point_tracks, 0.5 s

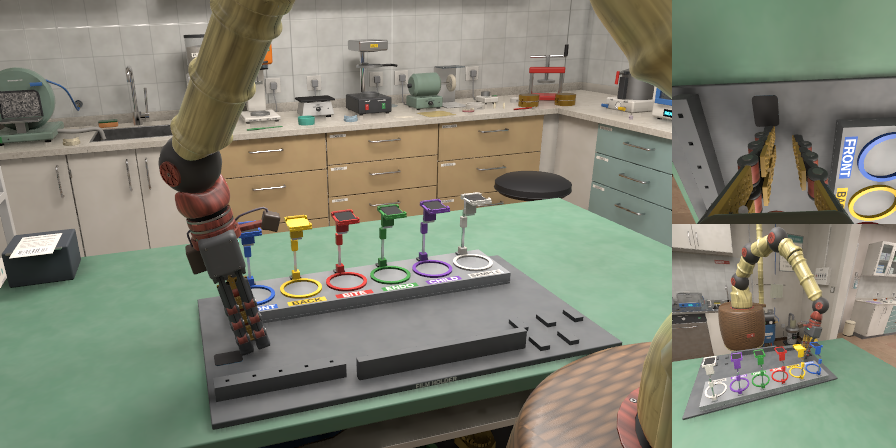R -130 167 880, 23 89 38, -27 -32 91, 22. Base. Camera 483, -3 -94 -34
0: (225.7, 264.0, 0.834)
1: (251.7, 339.3, 0.861)
2: (248.0, 325.8, 0.899)
base: (0.000, 0.000, 0.000)

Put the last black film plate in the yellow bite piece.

0: (207.9, 268.3, 0.826)
1: (234.6, 344.0, 0.853)
2: (231.5, 330.1, 0.891)
